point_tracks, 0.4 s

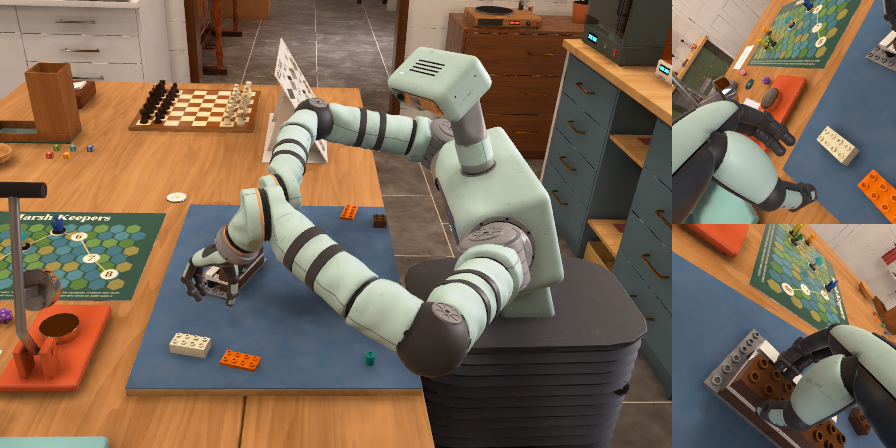R -205 83 1264, -4 87 49, -93 -22 31, 26, tips 13 20 104, 20 58 105, 6 58 105. L -194 115 1011, -3 87 49, 94 20 -28, 39, tips 13 -13 105, 21 -65 106, 5 -65 105. Base. Camera 775, 3 -87 -50
0: (230.2, 211.5, 1.206)
1: (242.5, 267.3, 1.257)
2: (222.5, 261.8, 1.271)
3: (0.013, 0.020, 0.104)
4: (0.020, 0.058, 0.105)
5: (0.006, 0.058, 0.105)
10: (208.7, 230.1, 0.951)
11: (230.1, 299.3, 1.002)
12: (197.2, 290.8, 1.019)
13: (0.013, -0.013, 0.105)
14: (0.021, -0.065, 0.106)
15: (0.005, -0.065, 0.105)
base: (0.000, 0.000, 0.000)

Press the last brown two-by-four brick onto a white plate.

0: (230.4, 211.6, 1.206)
1: (239.4, 266.4, 1.260)
2: (226.0, 262.8, 1.269)
3: (0.014, 0.035, 0.100)
4: (0.020, 0.052, 0.103)
5: (0.005, 0.051, 0.103)
10: (206.6, 231.0, 0.955)
11: (228.3, 301.3, 1.003)
12: (195.1, 290.1, 1.026)
13: (0.013, -0.011, 0.105)
14: (0.020, -0.068, 0.106)
15: (0.005, -0.068, 0.105)
